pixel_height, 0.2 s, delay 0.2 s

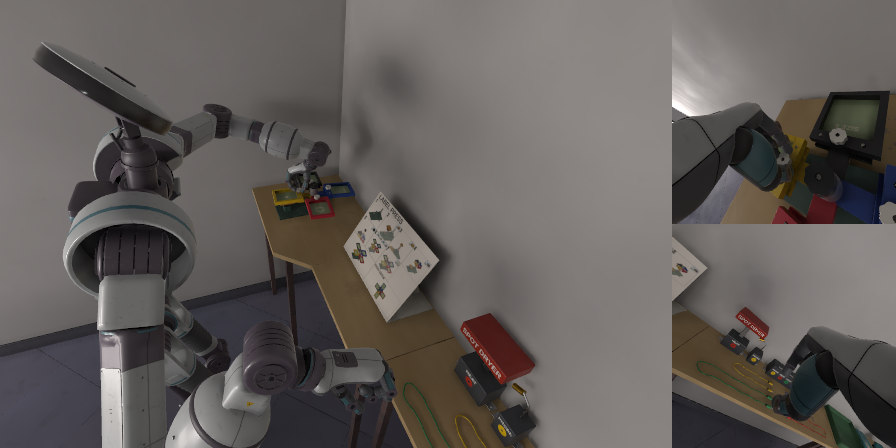R 91 669 305, 34 93 -14, 92 -30 24, 21, tips 22 29 153, 22 87 155, 8 54 92. L -148 898 1406, -1 100 1, 91 1 -42, 16, tips 21 -40 153, 34 -76 154, 8 -77 153. Base. Camera 1019, 2 62 78, 100 -3 0

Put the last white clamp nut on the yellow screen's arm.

R371399350500500500501t500500500i500500500m500500500 L299188114500500500485t499489497i499505499m500506497 B500500500
